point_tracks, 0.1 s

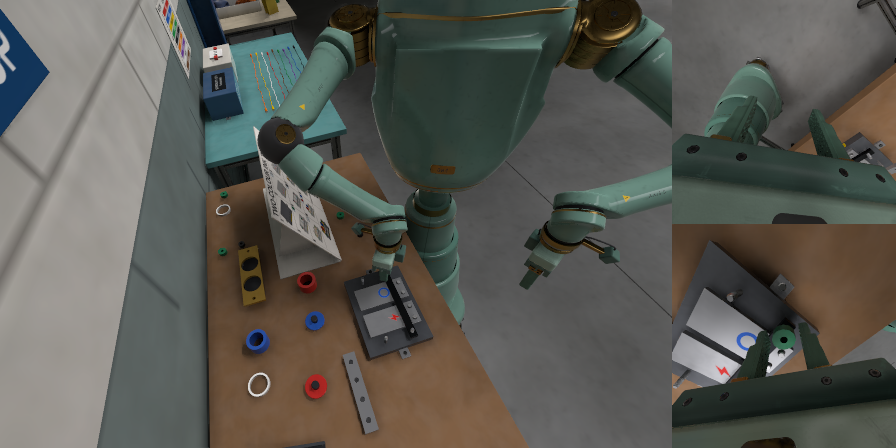R 138 128 868, 9 64 76, 35 -74 58, 37. L 455 112 722, 10 64 76, -72 57 -39, 66. Base. Camera 806, -10 -65 -76
0: (386.3, 243.3, 0.777)
1: (382.3, 277.8, 0.851)
2: (387.6, 260.9, 0.884)
10: (555.8, 240.7, 0.631)
11: (523.9, 284.0, 0.706)
12: (541.5, 260.3, 0.739)
base: (0.000, 0.000, 0.000)

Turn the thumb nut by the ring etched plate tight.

0: (386.3, 243.3, 0.776)
1: (383.9, 272.6, 0.861)
2: (386.1, 265.8, 0.874)
10: (555.8, 240.7, 0.631)
11: (523.9, 284.0, 0.705)
12: (541.6, 260.3, 0.739)
